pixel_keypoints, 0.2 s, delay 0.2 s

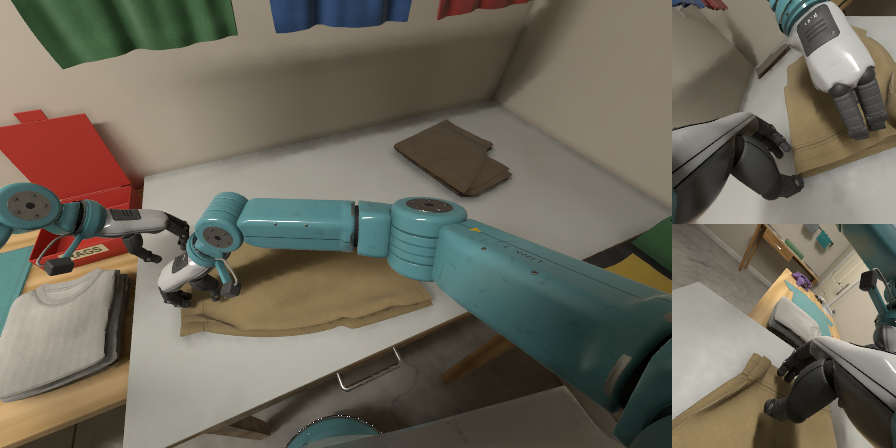R -264 144 523, -1 64 77, -99 10 -10, 38, tips 15 20 125, 21 73 125, 4 74 125. L -350 56 567, 3 63 78, -76 51 -39, 38, tips 15 -21 124, 21 -74 125, 4 -74 125. Base. Head -12 50. Camera 1370, 0 -64 -77

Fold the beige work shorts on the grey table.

R337591473380632477352639477t500500500i500500500m500500500 L309485526325552518355529522t500500500i500500500m500500500 B500500500 E500500
